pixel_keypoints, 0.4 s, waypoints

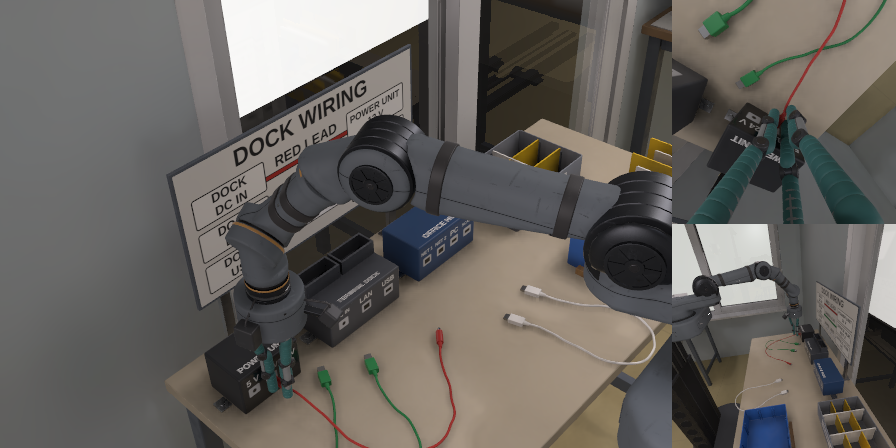R -83 247 1311, 6 79 62, 52 50 -69, 15. Base. Camera 1039, -7 -79 -61

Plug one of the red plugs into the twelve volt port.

R438654500440723502453751497 B500500500
